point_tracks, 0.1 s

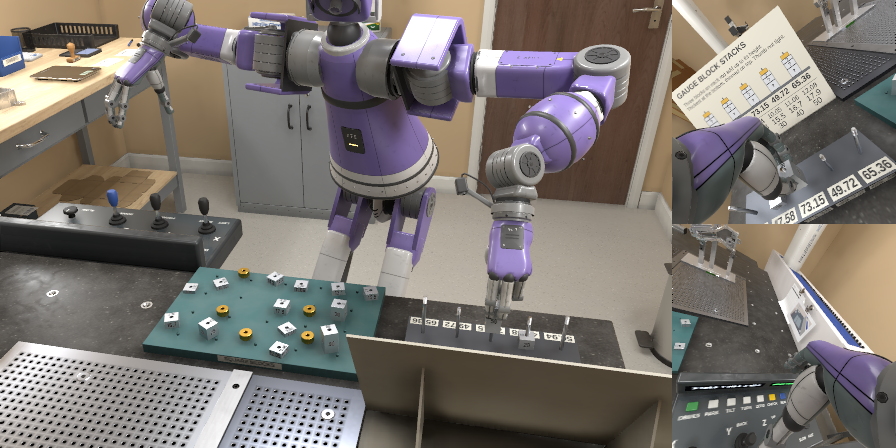R -403 -228 1294, 1 88 48, -73 34 -59, 96, tips 15 -12 123, 21 106 124, 4 106 125, -13 107 122. L 255 130 988, 2 87 50, 17 -49 85, 19, tips 14 -29 125, 24 -63 126, 6 -64 125, -10 -43 56. Camera 695, -1 -87 -48
0: (133.6, 57.0, 1.236)
1: (167.9, 108.3, 1.329)
2: (117.2, 121.0, 1.260)
3: (0.015, -0.012, 0.123)
4: (0.021, 0.106, 0.124)
5: (0.004, 0.106, 0.125)
6: (-0.013, 0.107, 0.122)
10: (502.8, 240.3, 0.928)
11: (493.4, 296.9, 1.004)
12: (494.7, 311.8, 0.971)
13: (0.014, -0.029, 0.125)
14: (0.024, -0.063, 0.126)
15: (0.006, -0.064, 0.125)
16: (-0.010, -0.043, 0.056)

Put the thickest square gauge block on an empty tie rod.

0: (133.5, 57.0, 1.237)
1: (167.8, 108.3, 1.329)
2: (117.2, 121.0, 1.260)
10: (501.6, 248.8, 0.935)
11: (492.6, 307.2, 1.005)
12: (493.4, 316.5, 0.984)
13: (0.017, -0.045, 0.120)
14: (0.023, -0.055, 0.124)
15: (0.006, -0.057, 0.122)
